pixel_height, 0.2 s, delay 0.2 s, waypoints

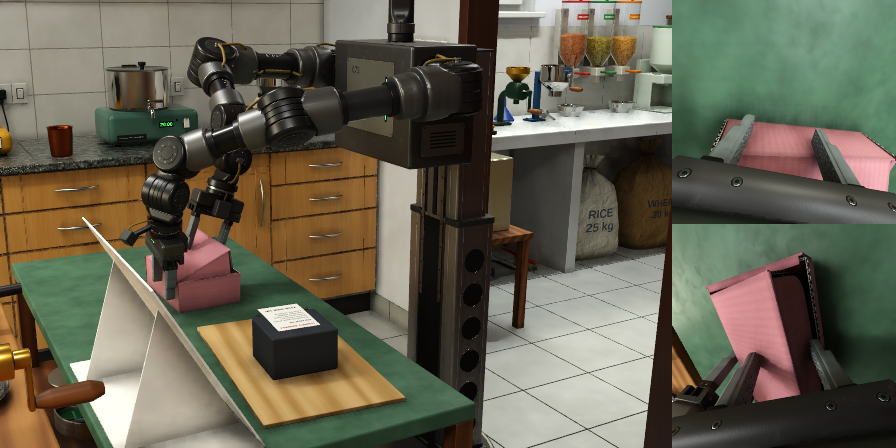R -292 521 1749, -30 94 -17, 81 35 47, 60. L -361 572 1642, -11 98 18, -49 -21 85, 70. Base. Camera 618, 0 26 97, 100 0 0

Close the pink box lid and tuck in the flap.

R209248089501501499526 L163284045500500500500 B500500499
